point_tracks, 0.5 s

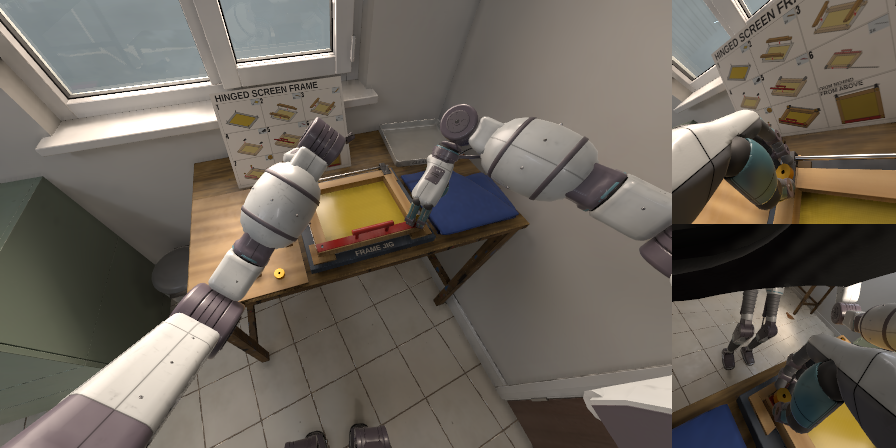R 241 -19 712, 1 60 80, -65 61 -45, 18, tips 22 39 153, 34 77 154, 9 76 154. L -103 -126 794, 0 59 80, 73 55 -40, 18, tips 21 -38 153, 33 -77 154, 9 -77 154. Base. Head -8 54. Camera 642, 0 -59 -81
0: (432.4, 186.2, 0.616)
1: (422.7, 212.4, 0.721)
2: (416.1, 220.3, 0.704)
3: (0.022, 0.039, 0.153)
4: (0.034, 0.077, 0.154)
5: (0.009, 0.076, 0.154)
10: (298.3, 152.3, 0.697)
11: (306.8, 186.2, 0.786)
12: (298.6, 180.4, 0.801)
13: (0.021, -0.038, 0.153)
14: (0.033, -0.077, 0.154)
15: (0.009, -0.077, 0.154)
base: (0.000, 0.000, 0.000)
head: (-0.134, 0.935)

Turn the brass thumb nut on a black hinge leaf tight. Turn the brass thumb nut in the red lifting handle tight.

0: (433.0, 186.7, 0.615)
1: (424.1, 217.0, 0.710)
2: (415.9, 216.4, 0.712)
3: (0.023, 0.044, 0.152)
4: (0.034, 0.074, 0.153)
5: (0.009, 0.073, 0.153)
10: (297.2, 152.7, 0.696)
11: (301.0, 186.2, 0.786)
12: (302.6, 181.0, 0.800)
13: (0.022, -0.046, 0.151)
14: (0.033, -0.072, 0.153)
15: (0.009, -0.073, 0.153)
